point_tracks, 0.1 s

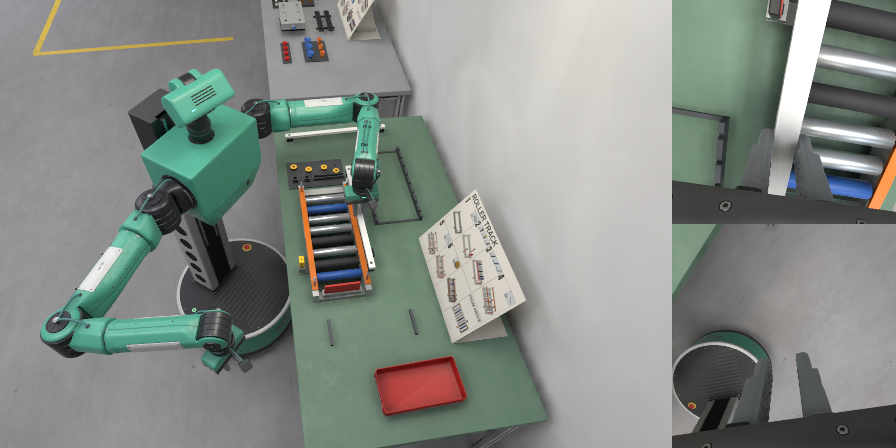R -283 368 1165, -3 60 80, -51 68 -53, 22. L 82 -42 1532, -3 61 79, -99 11 -12, 19. Base. Camera 1350, 3 -61 -80
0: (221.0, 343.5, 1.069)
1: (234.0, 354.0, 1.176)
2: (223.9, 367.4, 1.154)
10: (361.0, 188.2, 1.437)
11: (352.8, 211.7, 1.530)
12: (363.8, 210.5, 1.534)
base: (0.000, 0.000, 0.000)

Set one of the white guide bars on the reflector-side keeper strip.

0: (221.1, 343.4, 1.069)
1: (234.1, 354.1, 1.176)
2: (223.9, 367.4, 1.154)
10: (359.6, 190.7, 1.445)
11: (354.1, 213.7, 1.539)
12: (359.7, 213.1, 1.542)
